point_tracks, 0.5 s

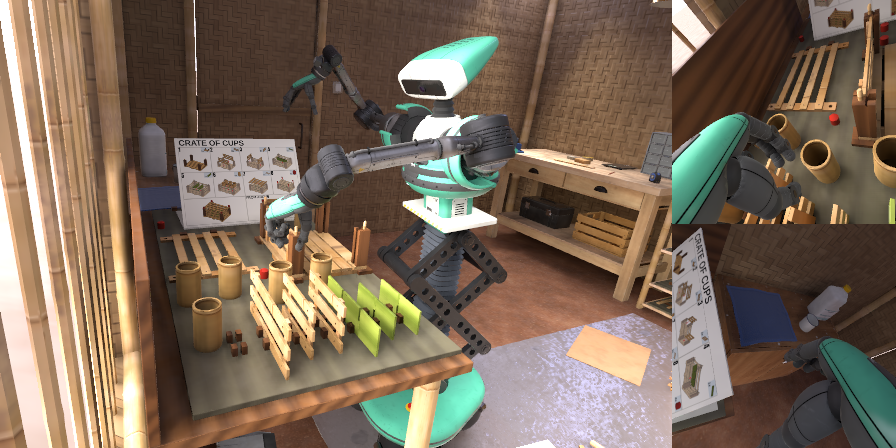R -132 -419 1601, -7 95 32, -96 -15 24, 96, tips 15 -12 123, 21 106 124, 4 106 125, -13 107 122, -28 104 102. L -95 39 909, -4 88 48, 89 25 -38, 24, tips 15 -28 124, 24 -66 126, 6 -67 126, -10 -40 66, -21 -39 59. Base. Camera 512, 8 -94 -32
0: (300.8, 74.9, 1.563)
1: (314.2, 110.7, 1.587)
2: (284.6, 107.8, 1.615)
3: (0.015, -0.012, 0.123)
4: (0.021, 0.106, 0.124)
5: (0.004, 0.106, 0.125)
6: (-0.013, 0.107, 0.122)
7: (-0.028, 0.104, 0.102)
10: (289.0, 189.2, 0.852)
11: (298.7, 244.4, 0.901)
12: (281.0, 238.9, 0.918)
13: (0.015, -0.028, 0.124)
14: (0.024, -0.066, 0.126)
15: (0.006, -0.067, 0.126)
16: (-0.010, -0.040, 0.066)
17: (-0.021, -0.039, 0.059)
base: (0.000, 0.000, 0.000)

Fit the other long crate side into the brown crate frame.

10: (276.5, 208.9, 0.787)
11: (282.2, 262.6, 0.853)
12: (259.5, 262.5, 0.841)
